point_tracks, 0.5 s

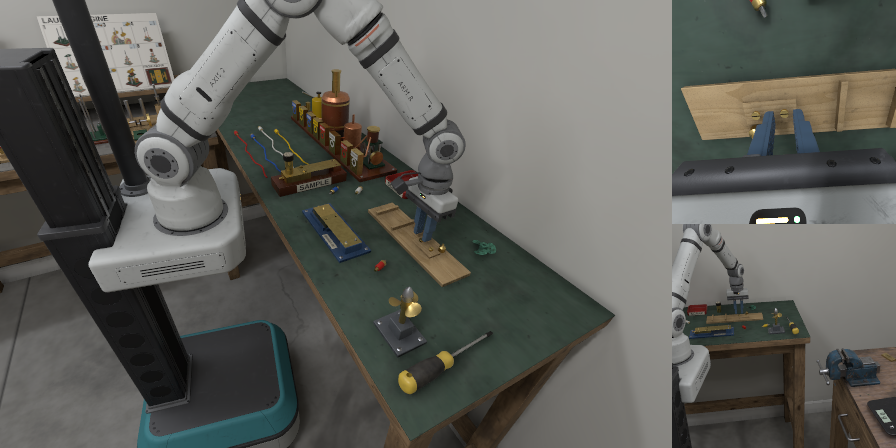R 202 19 806, -2 79 61, -46 -55 70, 21. Camera 1426, 3 -79 -61
0: (432.0, 186.9, 0.733)
1: (427.7, 236.3, 0.792)
2: (416.5, 226.3, 0.820)

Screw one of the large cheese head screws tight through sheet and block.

0: (431.1, 191.1, 0.740)
1: (426.9, 239.7, 0.799)
2: (415.8, 229.7, 0.828)
